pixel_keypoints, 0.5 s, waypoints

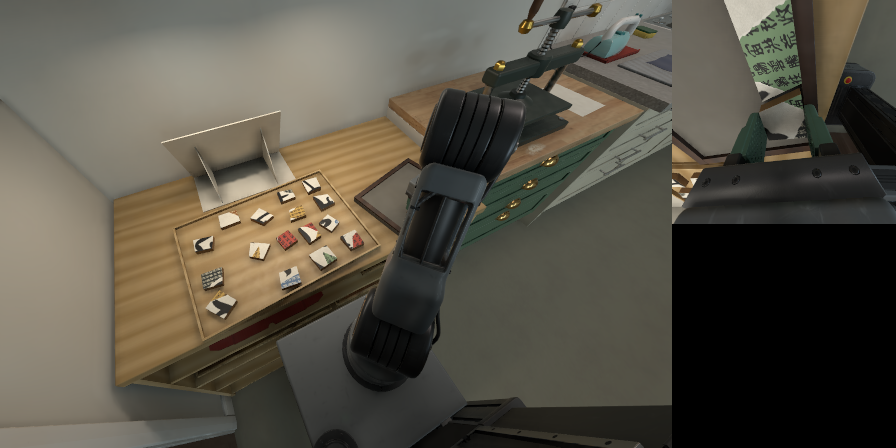R 256 -45 793, 0 59 81, 65 61 -44, 48. Base. Head -27 54. Camera 666, 0 -59 -81

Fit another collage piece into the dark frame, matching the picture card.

R594438510575472507589488512
